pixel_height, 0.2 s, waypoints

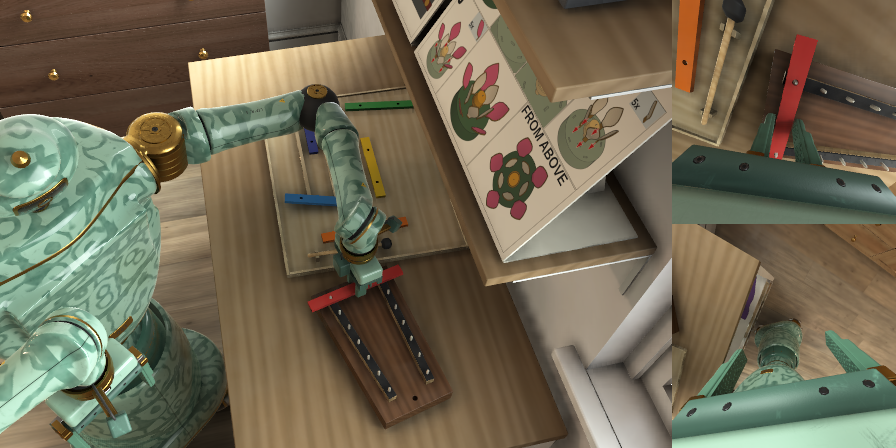R -315 916 327, 0 100 0, -61 0 -79, 110. L 38 1137 662, 0 100 0, 42 0 -91, 26. Base. Camera 1206, 0 82 58, 100 0 0

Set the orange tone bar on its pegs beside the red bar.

R114409290 L357271092500502500500 B500500500
